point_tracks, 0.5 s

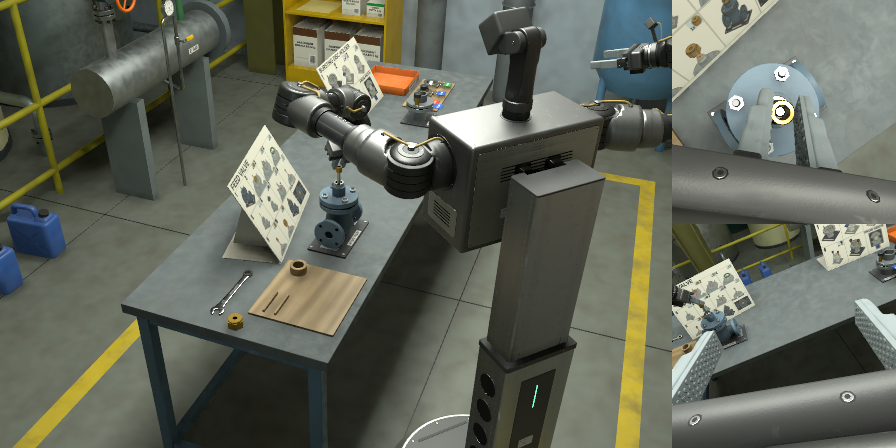R 753 -466 2012, -79 -5 61, 57 -42 71, 110. L 8 -184 2181, -20 45 87, 92 -22 33, 18. Base. Camera 2118, 0 -83 -55
0: (645.6, 54.6, 1.939)
1: (593.6, 64.5, 1.966)
2: (607.7, 52.8, 2.058)
10: (346.2, 141.7, 2.077)
11: (343.5, 162.0, 2.187)
12: (332.0, 164.4, 2.175)
base: (0.000, 0.000, 0.000)

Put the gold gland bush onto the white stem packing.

0: (645.5, 54.6, 1.938)
1: (593.5, 64.5, 1.966)
2: (607.7, 52.8, 2.058)
10: (346.1, 154.6, 2.100)
11: (340.6, 174.6, 2.207)
12: (334.7, 175.9, 2.201)
